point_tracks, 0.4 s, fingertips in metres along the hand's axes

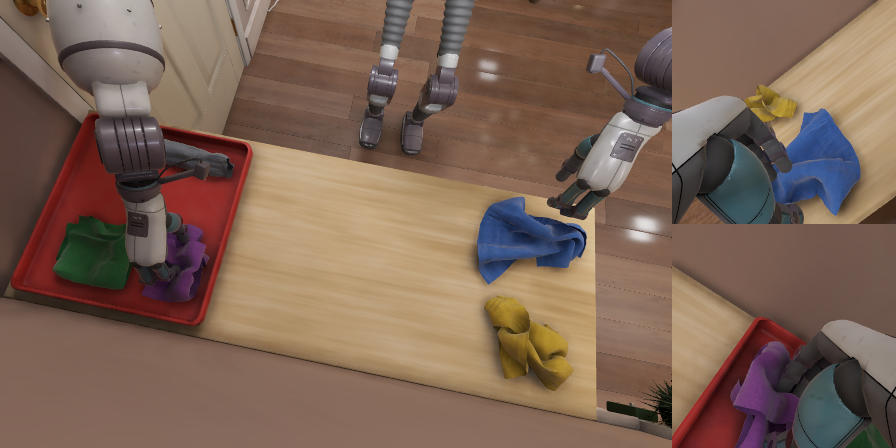R -319 57 738, -3 29 96, -22 93 -29, 47, tips 22 25 153, 30 92 154, 6 91 154. L 434 -69 712, -3 29 96, 31 -91 28, 38, tips 21 -29 153, 30 -87 154, 6 -87 155. Base. Camera 765, 3 -29 -96
0: (147.2, 236.5, 0.623)
1: (180.2, 235.8, 0.747)
2: (168.8, 267.8, 0.728)
3 thumb: (0.022, 0.025, 0.153)
4 index: (0.030, 0.092, 0.154)
5 middle: (0.006, 0.091, 0.154)
10: (606.4, 158.7, 0.597)
11: (563.1, 174.0, 0.720)
12: (558.9, 200.5, 0.704)
13 thumb: (0.021, -0.029, 0.153)
14 index: (0.030, -0.087, 0.154)
15 middle: (0.006, -0.087, 0.155)
base: (0.000, 0.000, 0.000)

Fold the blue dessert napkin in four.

0: (143.6, 234.3, 0.610)
1: (177.8, 234.0, 0.735)
2: (166.2, 266.6, 0.716)
3 thumb: (0.021, 0.025, 0.153)
5 middle: (0.006, 0.092, 0.154)
10: (606.4, 158.7, 0.597)
11: (563.1, 174.0, 0.720)
12: (558.9, 200.6, 0.704)
14 index: (0.030, -0.087, 0.155)
